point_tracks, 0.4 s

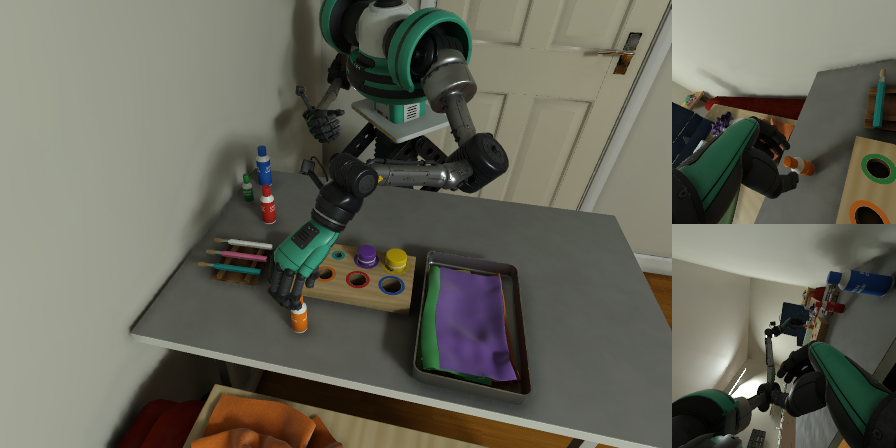R 1 -293 1130, 70 -5 -71, -54 61 -57, 18, tips 15 30 125, 21 63 125, 4 63 125, -13 63 121, -28 66 110. L -67 110 716, 0 79 61, 80 -37 48, 34, tips 15 -21 124, 21 -71 126, 4 -71 126, -13 -71 122, -28 -72 109. Base. Camera 630, 1 -79 -61
0: (306.7, 124.6, 1.216)
1: (339.3, 111.9, 1.141)
2: (331.7, 118.4, 1.119)
3: (0.015, 0.030, 0.125)
4: (0.021, 0.063, 0.125)
5: (0.004, 0.063, 0.125)
6: (-0.013, 0.063, 0.121)
7: (-0.028, 0.066, 0.110)
10: (292.0, 232.8, 0.643)
11: (309.1, 280.2, 0.730)
12: (282.5, 294.2, 0.703)
13: (0.015, -0.021, 0.124)
14: (0.021, -0.071, 0.126)
15: (0.004, -0.071, 0.126)
16: (-0.013, -0.071, 0.122)
17: (-0.028, -0.072, 0.109)
base: (0.000, 0.000, 0.000)

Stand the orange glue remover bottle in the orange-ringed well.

0: (306.7, 124.6, 1.216)
1: (339.3, 111.9, 1.141)
2: (331.7, 118.4, 1.120)
4: (0.021, 0.064, 0.125)
7: (-0.028, 0.065, 0.109)
10: (292.2, 238.3, 0.650)
11: (306.9, 285.7, 0.734)
12: (285.3, 297.2, 0.713)
13: (0.015, -0.026, 0.124)
14: (0.021, -0.067, 0.126)
15: (0.004, -0.067, 0.126)
16: (-0.013, -0.069, 0.122)
17: (-0.028, -0.070, 0.109)
